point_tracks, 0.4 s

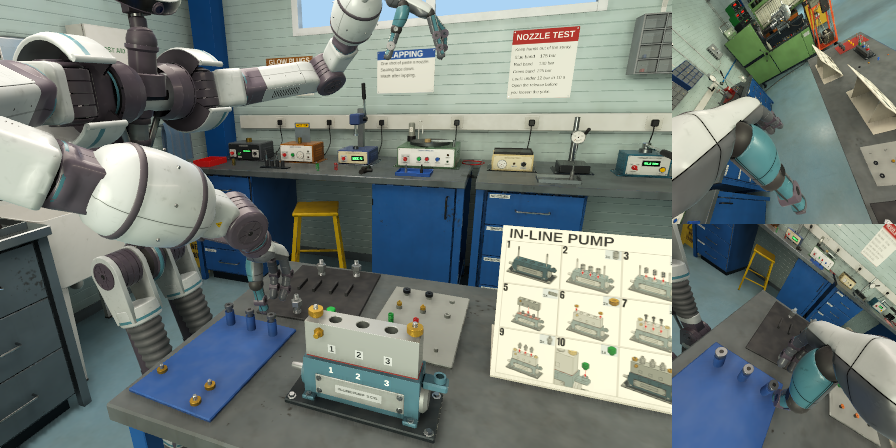R -146 167 902, 3 95 31, 37 -30 88, 41, tips 21 27 153, 33 88 155, 9 88 154. L 215 -470 1099, 2 95 32, -99 -1 10, 119, tips 21 14 152, 30 -130 154, 6 -130 154. Base. Camera 540, -3 -95 -32
0: (265.7, 247.7, 0.864)
1: (263.0, 303.8, 0.875)
2: (276.9, 291.3, 0.929)
3: (0.021, 0.027, 0.153)
4: (0.033, 0.088, 0.155)
5: (0.009, 0.088, 0.154)
10: (415.5, 2.6, 1.061)
11: (388.0, 52.5, 1.106)
12: (439.5, 51.0, 1.092)
13: (0.021, 0.014, 0.152)
14: (0.030, -0.130, 0.154)
15: (0.006, -0.130, 0.154)
base: (0.000, 0.000, 0.000)

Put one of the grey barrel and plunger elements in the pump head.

0: (265.1, 249.3, 0.866)
1: (262.6, 305.4, 0.876)
2: (276.3, 292.7, 0.930)
5: (0.009, 0.089, 0.154)
10: (415.6, 2.7, 1.061)
11: (388.1, 52.6, 1.106)
12: (439.5, 51.1, 1.092)
